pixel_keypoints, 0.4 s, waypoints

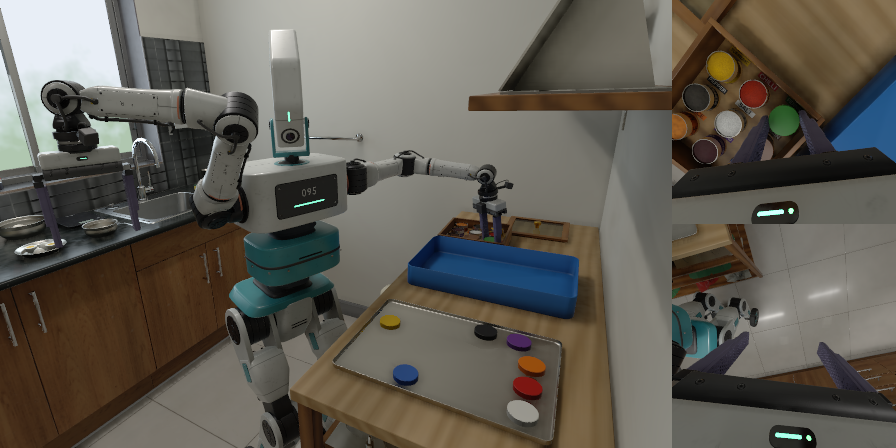R -481 16 803, 4 95 32, -79 22 -57, 128. L 591 57 1507, 21 91 37, 34 28 -90, 56. Base. Camera 614, -3 -95 -32

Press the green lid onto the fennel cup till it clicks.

R252422501305497501222522500 L651482503659530506648521499 B500500500
